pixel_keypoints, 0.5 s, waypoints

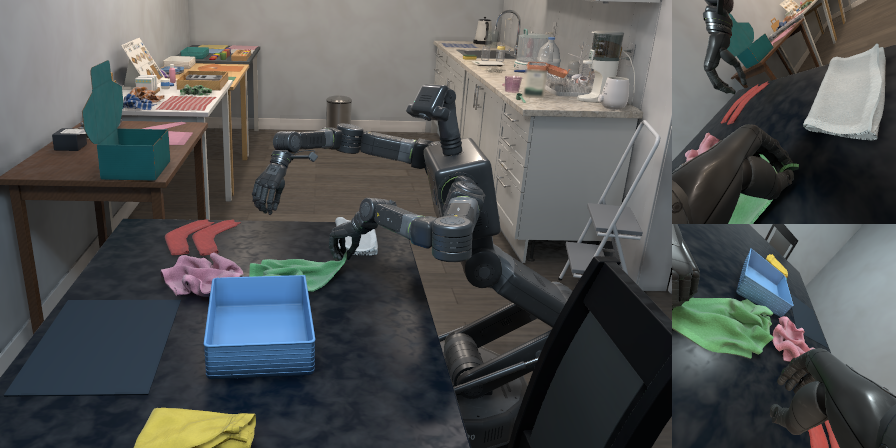R -202 -49 2108, -12 94 32, -36 26 -90, 29, tips 15 25 124, 21 69 125, 4 69 125, -12 69 122, -28 71 109. L 31 92 2006, -5 87 48, 75 36 -56, 1, tips 15 -40 123, 20 -57 125, 4 -56 124, -12 -51 122, -28 -53 109. Base. Camera 1632, 2 -93 -37

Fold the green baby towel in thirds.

R439421500440472502431479498t500501500r500500500l500500500 L513490511516542513513540510t503481492i500513495m500503499r500500500
